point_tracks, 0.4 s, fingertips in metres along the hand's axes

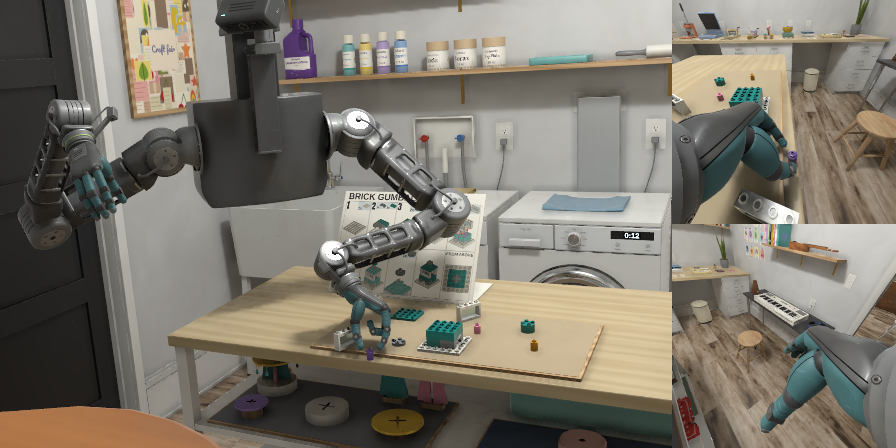R -439 -41 1512, 48 85 21, 6 21 -98, 96, tips 15 -12 123, 21 106 124, 4 106 125, -13 107 122. L 76 263 1661, -6 94 -32, -98 1 21, 16, tips 15 -25 125, 16 -68 125, 6 -43 75, -10 -40 67. Base. Camera 645, -7 -97 -21
0: (81.5, 150.0, 1.486)
1: (120.9, 197.3, 1.568)
2: (107.9, 208.0, 1.455)
3 thumb: (0.015, -0.012, 0.123)
4 index: (0.021, 0.106, 0.124)
5 middle: (0.004, 0.106, 0.125)
6 ring: (-0.013, 0.107, 0.122)
10: (372.1, 289.8, 1.700)
11: (361.7, 342.9, 1.665)
12: (377.8, 343.2, 1.657)
13 thumb: (0.015, -0.025, 0.125)
14 index: (0.016, -0.068, 0.125)
15 middle: (0.006, -0.043, 0.075)
16 ring: (-0.010, -0.040, 0.067)
base: (0.000, 0.000, 0.000)

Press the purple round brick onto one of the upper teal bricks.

0: (81.6, 150.2, 1.487)
1: (121.0, 197.5, 1.569)
2: (108.1, 208.2, 1.456)
10: (371.6, 296.8, 1.693)
11: (361.5, 350.3, 1.658)
12: (377.7, 350.6, 1.651)
13 thumb: (0.015, -0.025, 0.124)
14 index: (0.015, -0.068, 0.125)
15 middle: (0.006, -0.043, 0.074)
